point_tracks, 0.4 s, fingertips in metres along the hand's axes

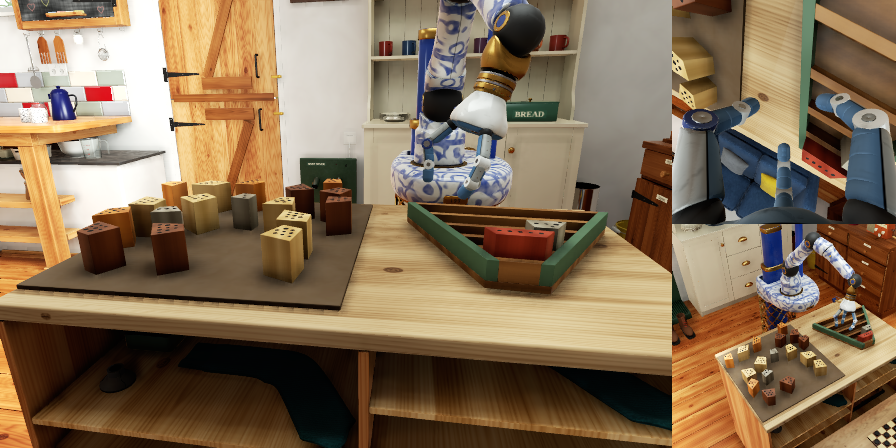R 193 -67 709, -35 91 22, 87 40 -28, 75, tips 0 -40 146, 42 24 147, -42 24 147. Base. Camera 285, -2 -95 -30
0: (481.6, 112.7, 0.683)
1: (424.4, 172.3, 0.722)
2: (478.9, 193.6, 0.696)
3 thumb: (0.000, -0.040, 0.146)
4 index: (0.042, 0.024, 0.147)
5 middle: (-0.042, 0.024, 0.147)
base: (0.000, 0.000, 0.000)

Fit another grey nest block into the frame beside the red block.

0: (430.0, 110.0, 0.716)
1: (396.5, 175.0, 0.780)
2: (425.9, 184.7, 0.695)
